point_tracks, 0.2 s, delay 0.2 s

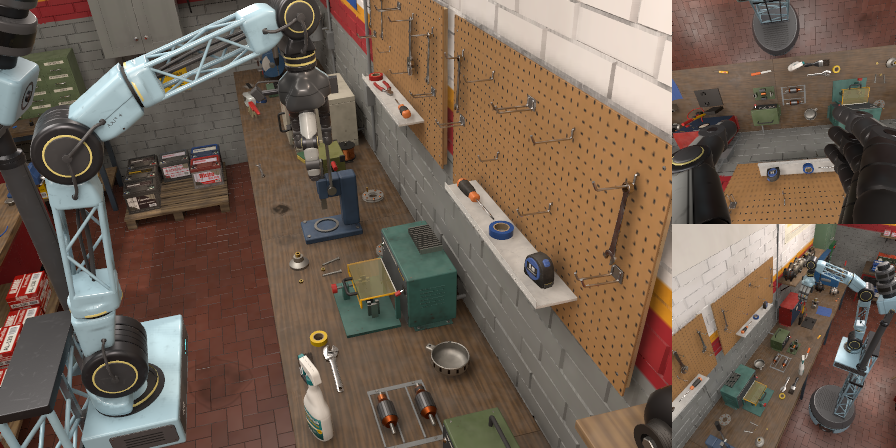R -46 -147 1210, 11 84 53, -4 -53 85, 126, tips 0 -77 176, 30 72 178, 0 72 178, -30 72 178. Camera 1476, -10 -84 -54
0: (304.4, 94.9, 1.146)
1: (312.7, 167.1, 1.148)
2: (312.2, 136.3, 1.271)
3: (0.000, -0.077, 0.176)
4: (0.030, 0.072, 0.178)
5: (0.000, 0.072, 0.178)
6: (-0.030, 0.072, 0.178)

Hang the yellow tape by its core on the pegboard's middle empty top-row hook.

0: (313.4, 125.3, 1.264)
1: (316.6, 188.0, 1.278)
2: (324.7, 162.7, 1.377)
3: (0.000, -0.066, 0.175)
4: (0.030, 0.055, 0.178)
5: (0.000, 0.055, 0.178)
6: (-0.030, 0.055, 0.178)
